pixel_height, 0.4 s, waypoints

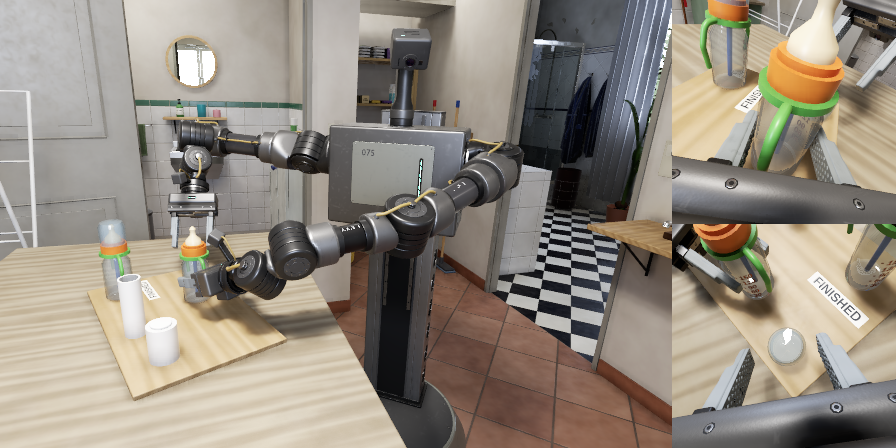R -337 336 926, 8 82 -57, -99 0 -14, 67. L -287 367 800, -76 29 58, 60 -1 80, 53. Base. Camera 428, 1 29 96, 100 -2 0

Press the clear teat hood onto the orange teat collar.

R191248078500500500500 L196276061500500500492 B500500500
